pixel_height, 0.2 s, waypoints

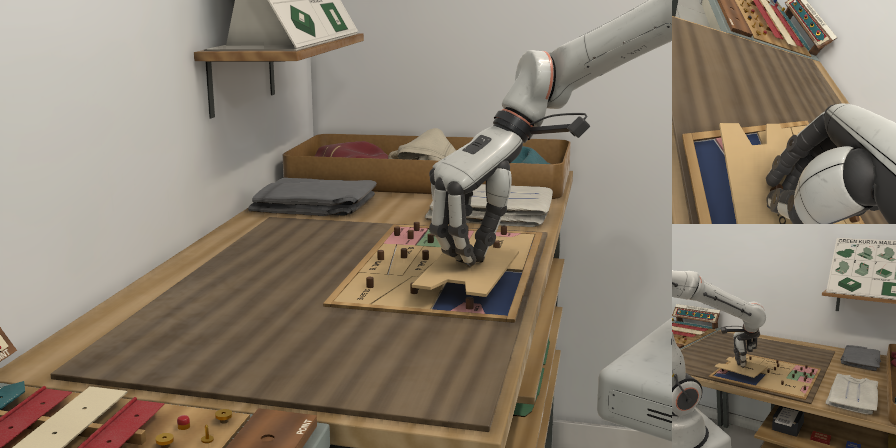R 198 431 1342, -3 100 2, -92 -2 -40, 1, tips 22 55 177, 34 77 178, 9 77 178, -14 58 86, -31 57 78. Base. Camera 503, -1 27 96, 100 3 0

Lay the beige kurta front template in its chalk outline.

R480253069499491498499t501504499i499498500m500497499r501500500l501500500 B500500500
